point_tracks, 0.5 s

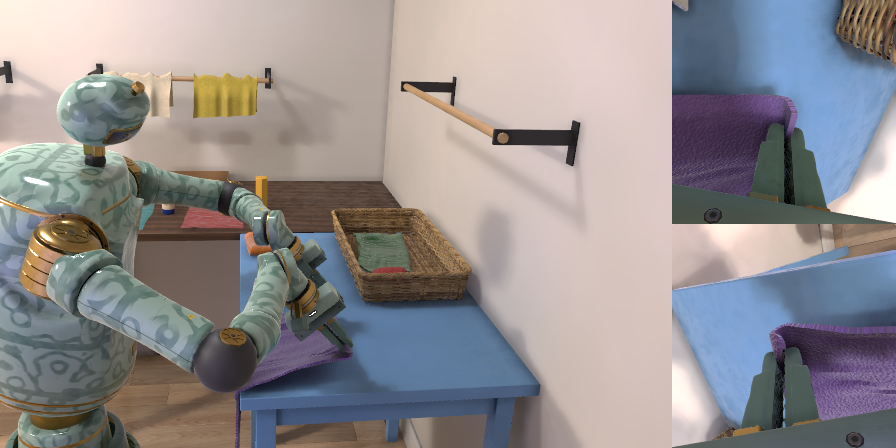R 17 236 1264, 60 71 36, -78 61 10, 4. L -22 159 1488, 60 72 35, 78 -61 -9, 3. Base. Camera 715, 4 -94 -33
0: (306.0, 302.0, 1.221)
1: (348.3, 338.8, 1.263)
2: (338.7, 346.1, 1.265)
10: (293.2, 255.1, 1.447)
11: (329.2, 288.2, 1.487)
12: (321.5, 294.2, 1.489)
base: (0.000, 0.000, 0.000)

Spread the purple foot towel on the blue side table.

0: (306.0, 301.9, 1.220)
1: (347.4, 339.5, 1.263)
2: (339.4, 345.5, 1.265)
10: (293.2, 255.0, 1.446)
11: (328.7, 288.6, 1.487)
12: (322.0, 293.8, 1.489)
base: (0.048, 0.001, 0.002)
